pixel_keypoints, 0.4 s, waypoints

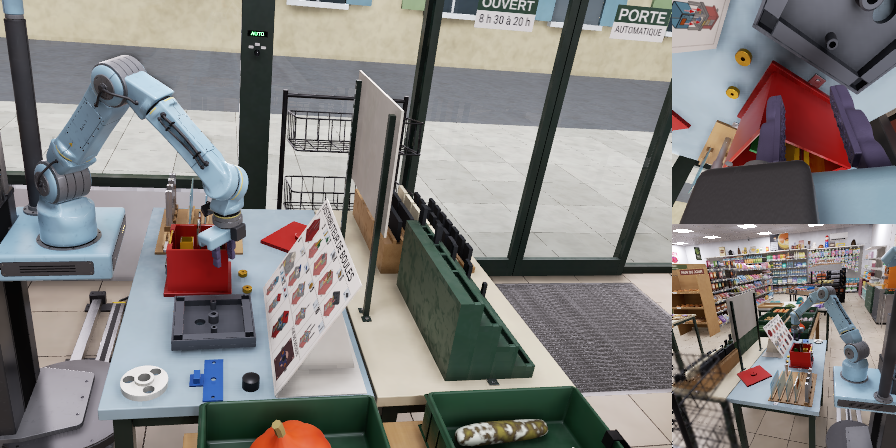R -256 74 1407, -4 87 49, -57 38 -72, 36. Base. Camera 1625, 9 -90 -42

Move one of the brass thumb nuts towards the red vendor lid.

R419485547422538547404547552 B500500500
